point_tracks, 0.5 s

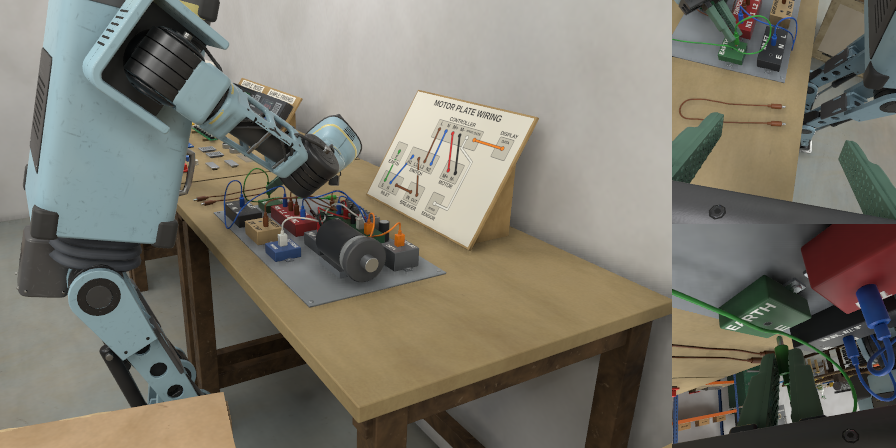R -157 -93 1532, -77 59 25, -4 35 -94, 10. L -397 -328 1632, 32 89 -33, -88 16 -44, 99. Base. Camera 518, 0 -94 -35
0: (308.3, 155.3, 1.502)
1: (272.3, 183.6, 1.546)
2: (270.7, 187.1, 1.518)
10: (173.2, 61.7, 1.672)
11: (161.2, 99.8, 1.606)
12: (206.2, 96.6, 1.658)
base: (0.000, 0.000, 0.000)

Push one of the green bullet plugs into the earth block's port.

0: (311.2, 157.0, 1.492)
1: (274.8, 185.7, 1.534)
2: (273.4, 188.7, 1.511)
10: (173.2, 61.6, 1.672)
11: (161.2, 99.7, 1.606)
12: (206.2, 96.5, 1.658)
